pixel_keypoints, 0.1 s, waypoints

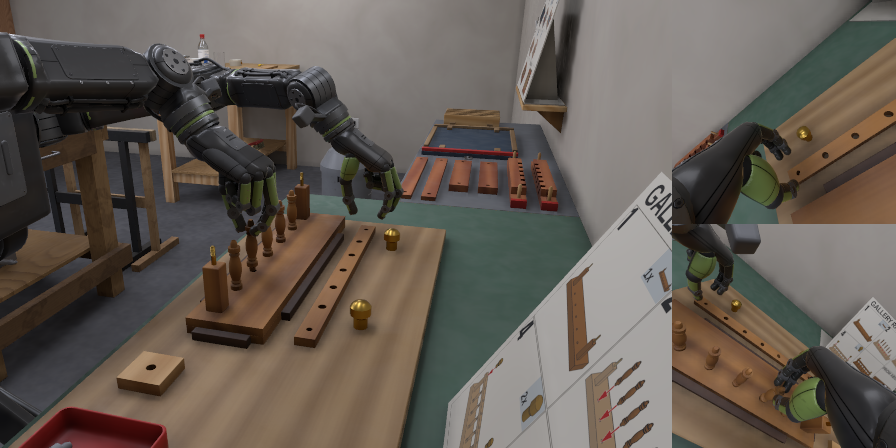R -119 -1 762, 0 93 36, 97 9 -24, 9, tips 15 35 125, 24 59 126, 6 58 126, -10 42 60, -22 40 55. L 55 -27 955, 0 94 35, -97 -9 24, 36, tips 15 -21 124, 24 -72 125, 7 -73 125, -10 -40 66, -21 -39 60. Base. Camera 1243, 0 -93 -36

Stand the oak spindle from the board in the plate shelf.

R408379503408505503421507506t501505498i499497499m500497499r500498501l500500500 L532374500514474501548478499t500500500i500500500m500500500r500500500l500500500 B500500500
